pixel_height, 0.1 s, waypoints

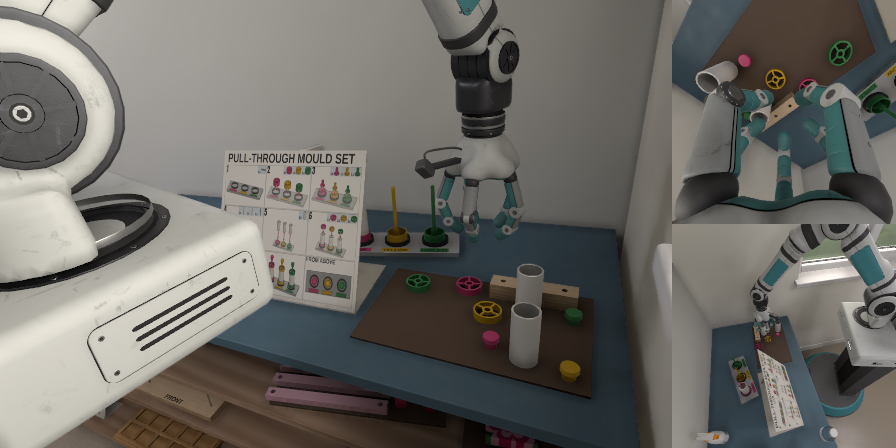R 190 323 618, -1 100 0, 56 0 83, 52, tips 0 -34 146, 32 -10 146, 20 27 146, -20 28 147, -32 -10 147. Base. Camera 495, -6 42 90, 99 13 0

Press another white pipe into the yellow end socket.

R490236165500499499499t500500500i500500500m500500500r500499499l501500499 B500500500
